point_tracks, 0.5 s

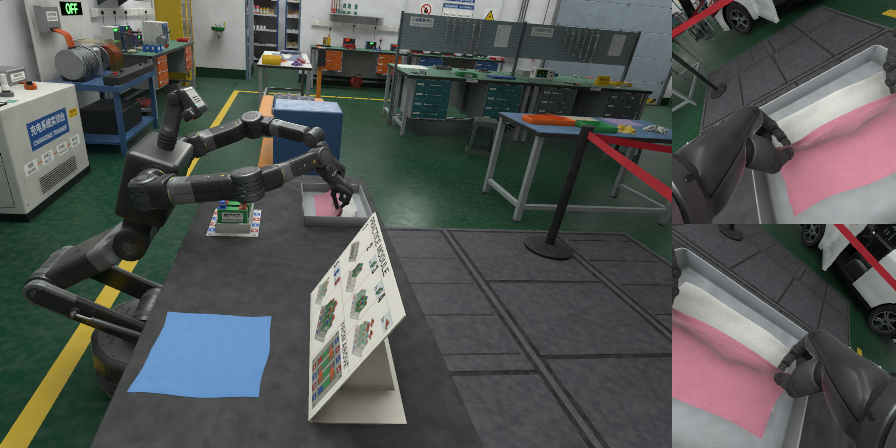R 15 -67 1644, -15 85 50, 98 8 16, 0, tips 15 37 124, 17 52 123, 7 45 62, -10 43 56, -22 42 51. L -6 -154 1817, -11 97 22, -99 -8 -15, 0, tips 16 -39 123, 17 -53 123, 7 -45 63, -10 -43 56, -22 -42 51. Base. Camera 1513, 8 -90 -44
0: (343.8, 176.8, 1.583)
1: (336.3, 205.1, 1.642)
2: (341.4, 205.6, 1.645)
3: (0.015, 0.037, 0.124)
4: (0.017, 0.052, 0.123)
5: (0.007, 0.045, 0.062)
6: (-0.010, 0.043, 0.056)
7: (-0.022, 0.042, 0.051)
10: (336.8, 157.6, 1.791)
11: (331.2, 186.0, 1.816)
12: (335.9, 186.5, 1.819)
13: (0.016, -0.039, 0.123)
14: (0.017, -0.053, 0.123)
15: (0.007, -0.045, 0.063)
16: (-0.010, -0.043, 0.056)
17: (-0.022, -0.042, 0.051)
base: (0.000, 0.000, 0.000)

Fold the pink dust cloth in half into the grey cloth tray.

0: (349.8, 182.8, 1.596)
1: (340.9, 210.5, 1.654)
2: (346.0, 211.1, 1.658)
3: (0.020, 0.072, 0.105)
4: (0.022, 0.024, 0.107)
5: (0.007, 0.045, 0.063)
6: (-0.010, 0.043, 0.055)
7: (-0.021, 0.041, 0.052)
10: (342.3, 163.1, 1.805)
11: (335.4, 191.0, 1.828)
12: (340.0, 191.6, 1.832)
13: (0.020, -0.072, 0.105)
14: (0.022, -0.025, 0.106)
16: (-0.010, -0.043, 0.055)
17: (-0.021, -0.042, 0.051)
